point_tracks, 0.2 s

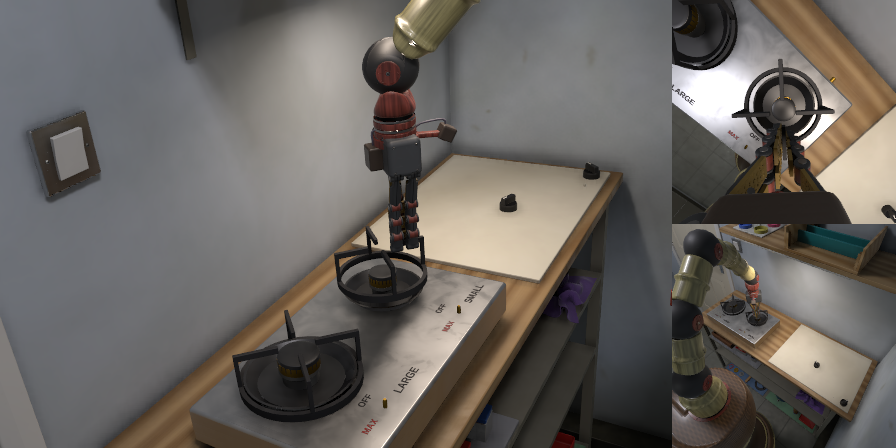R 107 22 1153, 10 90 43, -22 -40 89, 5. Base. Camera 699, -10 -90 -43
0: (396.7, 167.0, 1.101)
1: (403.8, 239.7, 1.142)
2: (399.0, 233.1, 1.164)
base: (0.000, 0.000, 0.000)

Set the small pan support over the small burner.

0: (398.4, 178.6, 1.111)
1: (404.5, 249.6, 1.154)
2: (400.7, 244.3, 1.172)
